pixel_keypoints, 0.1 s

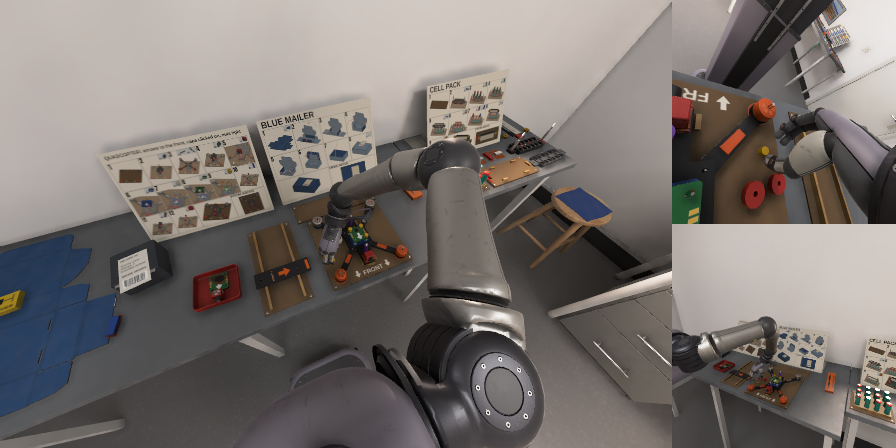R -10 98 696, 0 57 82, -39 76 -53, 24, tips 12 21 104, 20 58 105, 6 57 105, -8 34 55. Base. Head -22 55. Camera 665, 0 -57 -82

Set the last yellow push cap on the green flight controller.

R495517511500537512493558506t500500500i500501500m500501500r500500500
